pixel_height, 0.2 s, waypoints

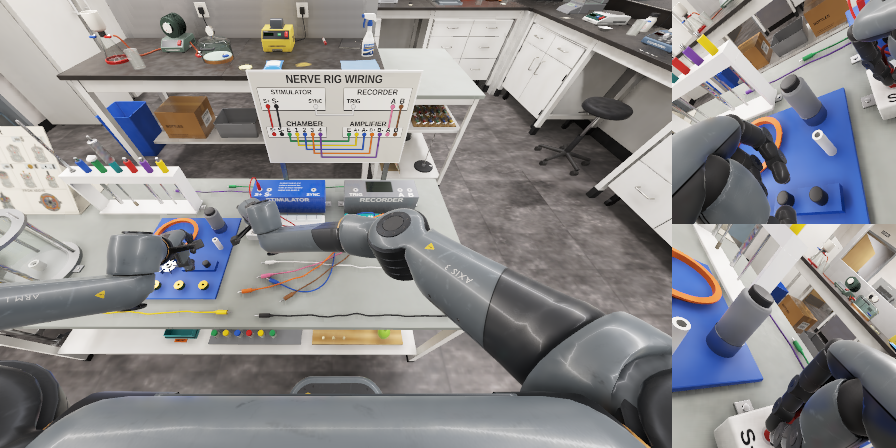R -272 605 476, -9 97 20, -62 -22 75, 0, tips 14 39 123, 23 45 123, 6 59 126, -14 43 57. L -389 552 314, 0 100 -1, 46 -1 -89, 9, tips 17 -28 108, 25 -64 109, 6 -44 75, -13 -40 66. Base. Head 0 52. Camera 663, 0 79 62, 100 0 0

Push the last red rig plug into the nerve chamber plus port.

R252222061500500500519t503487501i502524504m500510499r500497507 L192257110500500500501t500501500i500500500m500499500r500500500 B500500500
